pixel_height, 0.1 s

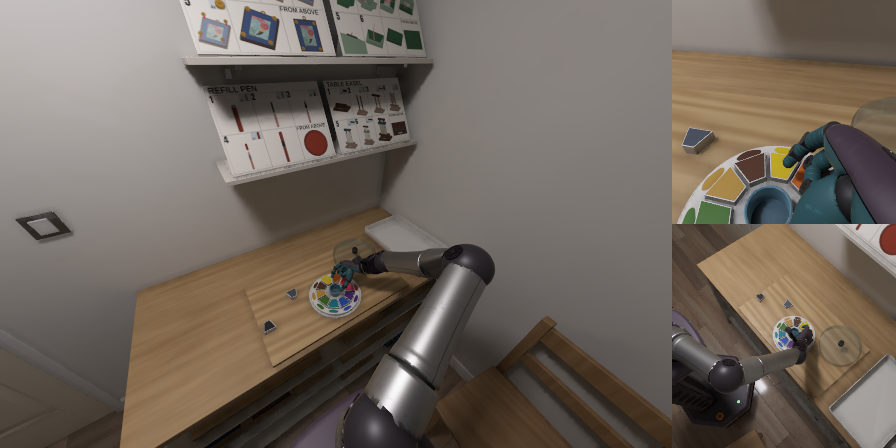R 5 747 618, -53 80 -28, -46 0 89, 43, tips 15 6 124, 15 86 125, 6 43 68, -10 40 60, -22 41 54. Base. Camera 831, 0 59 81, 100 0 0

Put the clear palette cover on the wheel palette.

R344267106499537504499t500500500i500501500m500500505r500501502l501499504 B500500500
